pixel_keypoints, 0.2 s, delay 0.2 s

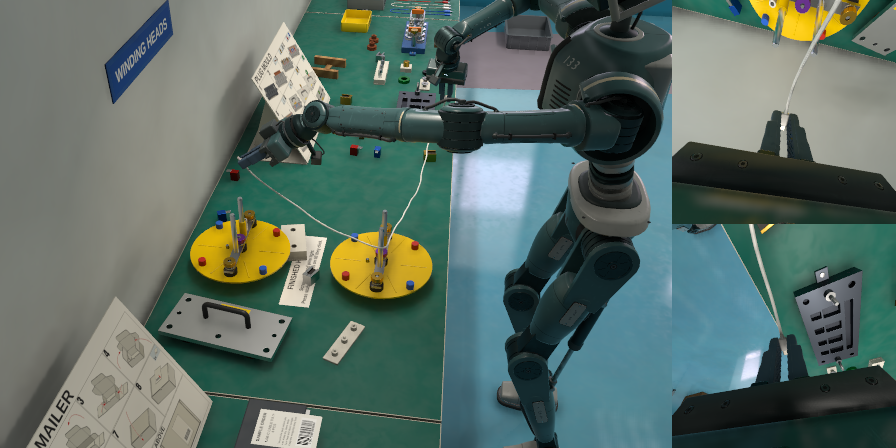R 326 -378 2132, 9 60 79, -95 -18 25, 10. L -198 -139 1575, -80 39 45, -16 58 -80, 10. Base. Camera 1135, 0 -80 -60

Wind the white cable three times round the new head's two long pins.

R609263499611310500604309498 L461355546426388564430383557 B500500500
